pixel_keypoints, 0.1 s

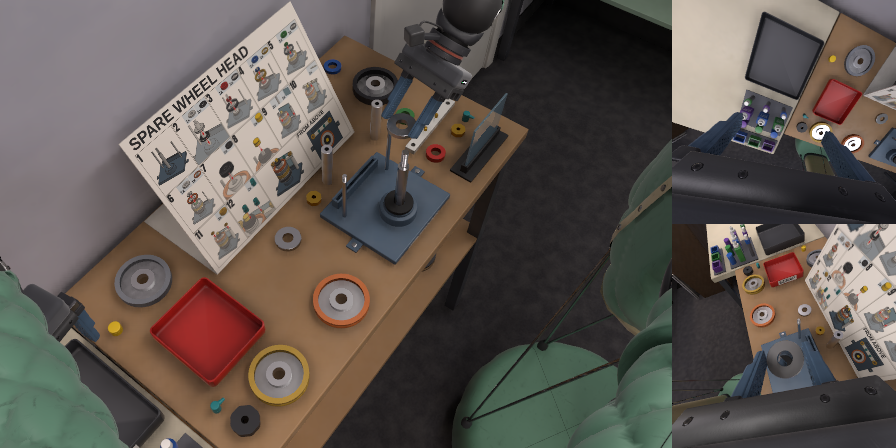R 109 -169 1064, -47 80 38, -70 -60 38, 49. L -324 174 743, 1 54 84, 47 -75 47, 110. Camera 1903, -1 -54 -84

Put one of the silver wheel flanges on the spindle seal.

R606268489582381491555352487 L175663501257654500181799500
